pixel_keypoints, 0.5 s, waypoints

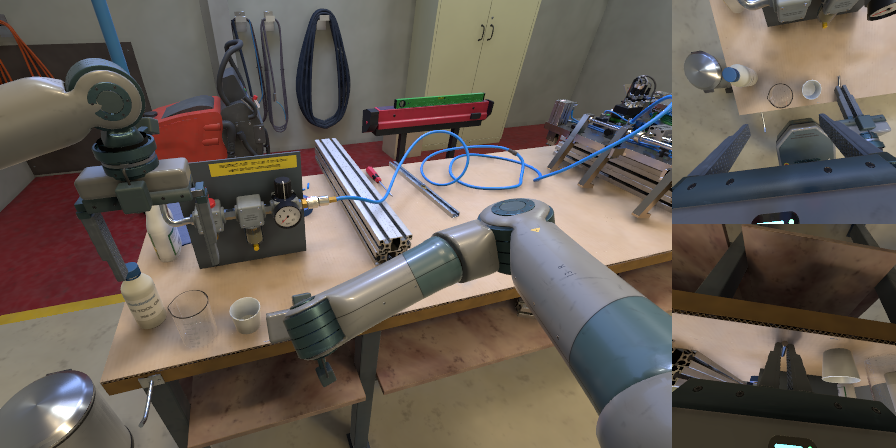R -81 194 715, -19 19 96, -96 15 -22, 11. L -268 62 534, 0 82 57, 96 -15 22, 128. Camera 586, 0 -82 -57

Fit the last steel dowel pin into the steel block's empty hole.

R471603461470607464461605469 L309460500
